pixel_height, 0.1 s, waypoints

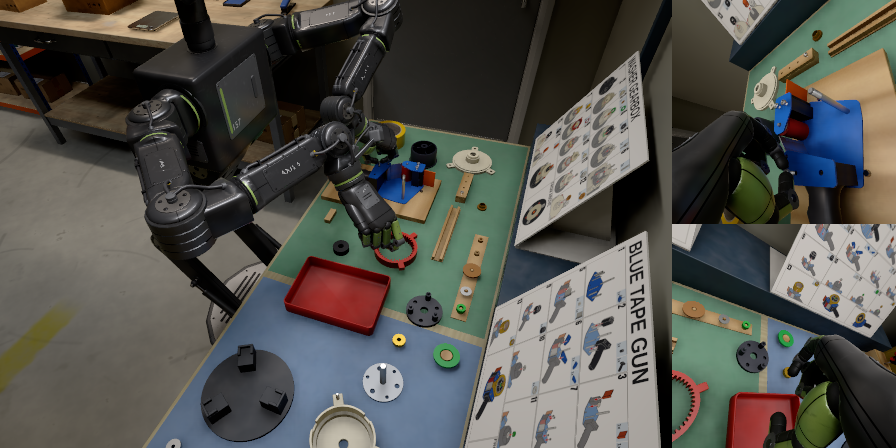R 37 648 600, -1 100 0, 67 0 -75, 27, tips 16 18 107, 16 76 108, 6 43 74, -10 40 66, -21 39 59. L 68 717 953, -2 96 27, -99 1 -10, 0, tips 18 -34 107, 19 -53 109, 7 -44 65, -10 -41 58, -22 -41 52. Base. Camera 799, -5 70 71, 100 7 0

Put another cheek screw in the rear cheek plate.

R376241152500500500499t500500500i500500500m500500500r500500500l500500499 L379162080t501495498i501505498m500500500r500501501l501501501 B500500500
